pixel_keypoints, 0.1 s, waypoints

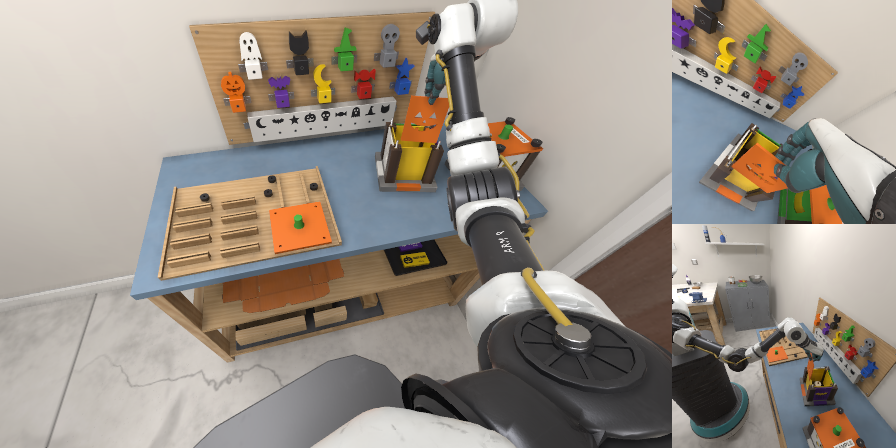R 242 -322 692, -3 58 81, -1 -81 58, 0, tips 15 38 123, 21 51 125, 7 50 125, -10 40 60, -21 38 54. Base. Head -29 49. Camera 642, 1 -63 -78

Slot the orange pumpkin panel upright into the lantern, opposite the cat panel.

R610246525594326519592317525t505533482i498484492m497483490r500500500l501500500 B500500500 E500499
